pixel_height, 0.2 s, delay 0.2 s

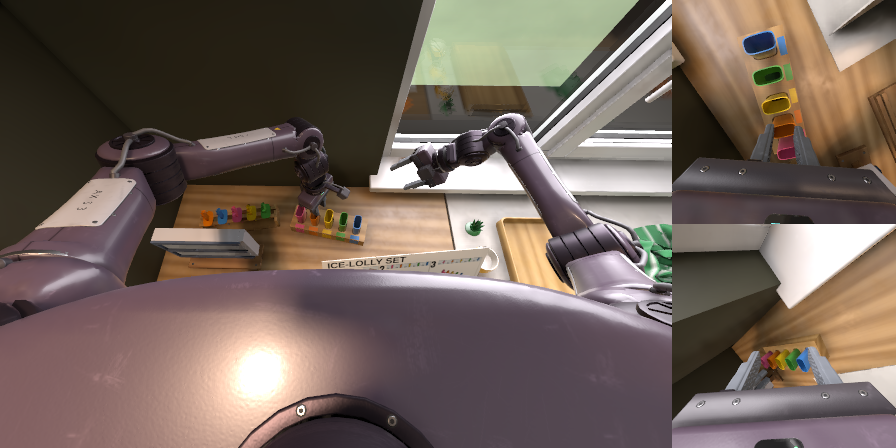R 199 626 431, -61 78 15, 62 59 -52, 65. L -54 688 358, 3 100 -3, -53 -1 -85, 27. Base. Head 0 66. Camera 848, 0 92 40, 100 0 0

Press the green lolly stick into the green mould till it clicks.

R401176222 L292201173500533498499 B500500500
